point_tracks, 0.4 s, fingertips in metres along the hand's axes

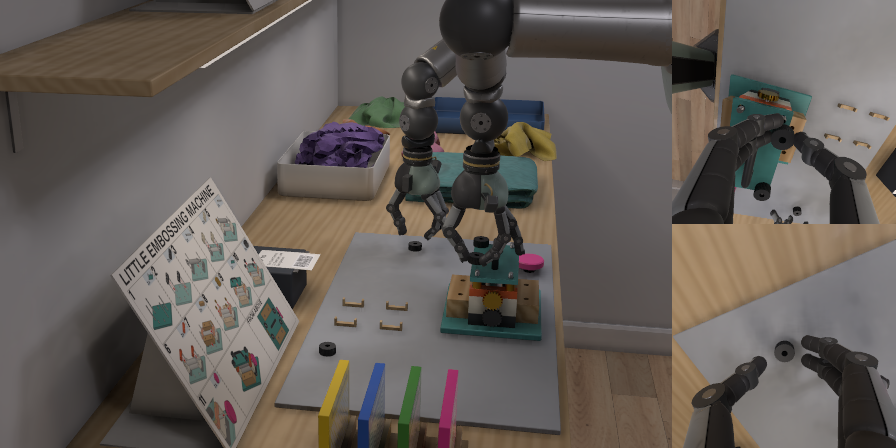R 165 12 1985, 0 94 35, 88 16 -44, 39, tips 0 -29 145, 23 28 146, 0 28 147, -23 100 131. L 236 48 1614, 0 94 35, -100 0 0, 22, tips 0 19 145, 23 -10 144, 0 -21 147, -23 -78 145. Base. Camera 765, -1 -94 -35
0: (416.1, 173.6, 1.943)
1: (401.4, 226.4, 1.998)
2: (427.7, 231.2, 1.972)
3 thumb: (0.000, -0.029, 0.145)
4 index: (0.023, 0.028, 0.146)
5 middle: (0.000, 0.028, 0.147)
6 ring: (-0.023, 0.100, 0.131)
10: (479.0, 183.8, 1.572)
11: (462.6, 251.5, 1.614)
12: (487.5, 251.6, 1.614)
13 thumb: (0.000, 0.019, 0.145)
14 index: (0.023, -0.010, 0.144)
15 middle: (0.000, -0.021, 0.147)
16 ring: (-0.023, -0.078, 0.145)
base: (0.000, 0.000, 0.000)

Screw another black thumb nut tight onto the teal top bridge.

0: (416.1, 173.7, 1.943)
1: (401.5, 226.5, 1.998)
2: (427.7, 231.3, 1.972)
5 middle: (0.000, 0.027, 0.147)
6 ring: (-0.023, 0.103, 0.129)
10: (480.3, 186.5, 1.568)
11: (468.2, 254.3, 1.610)
12: (484.4, 254.3, 1.610)
13 thumb: (0.000, 0.011, 0.141)
15 middle: (0.000, -0.006, 0.142)
16 ring: (-0.023, -0.079, 0.145)
